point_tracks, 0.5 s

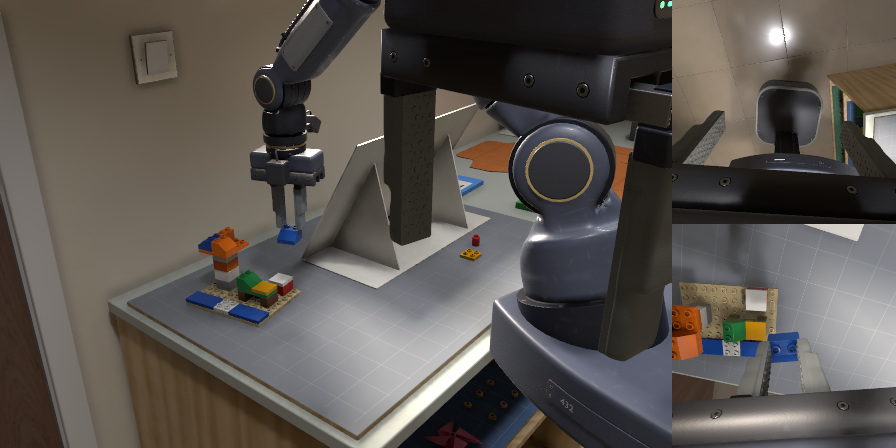R -75 -6 1055, 3 92 39, 93 12 -35, 24. L 71 15 272, 3 92 39, -55 -31 77, 110. Base. Camera 577, -3 -92 -39
0: (285.3, 150.0, 1.008)
1: (277.9, 218.1, 1.063)
2: (301.9, 221.2, 1.048)
10: (526.3, -45.3, 0.225)
11: (404.0, 213.1, 0.322)
12: (641.5, 325.2, 0.222)
base: (0.000, 0.000, 0.000)

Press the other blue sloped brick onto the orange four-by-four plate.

0: (254.1, 144.9, 1.041)
1: (253.6, 213.5, 1.085)
2: (265.1, 211.8, 1.091)
10: (526.9, -45.6, 0.225)
11: (404.2, 213.1, 0.322)
12: (642.0, 325.2, 0.222)
